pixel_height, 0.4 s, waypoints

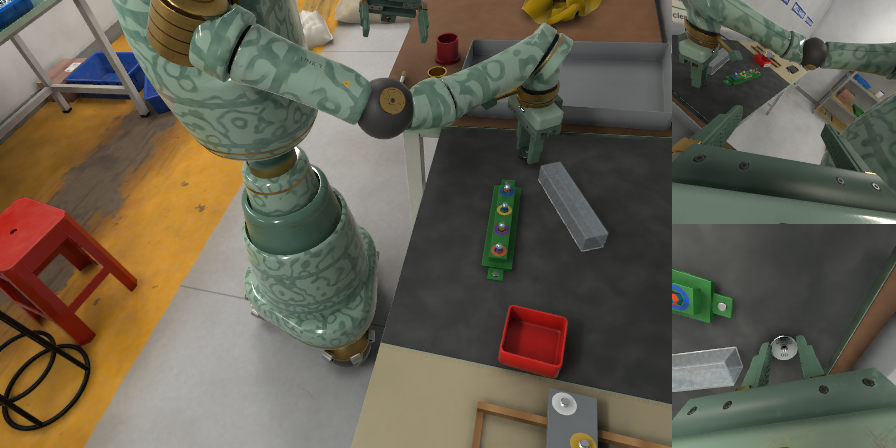R 261 666 729, 0 100 0, -21 0 98, 35. L 33 483 933, -3 28 -96, -95 -31 -6, 110. Base. Camera 682, -14 74 66, 98 18 0

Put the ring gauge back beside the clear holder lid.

R527150013500499500490 L394032199 B500499500
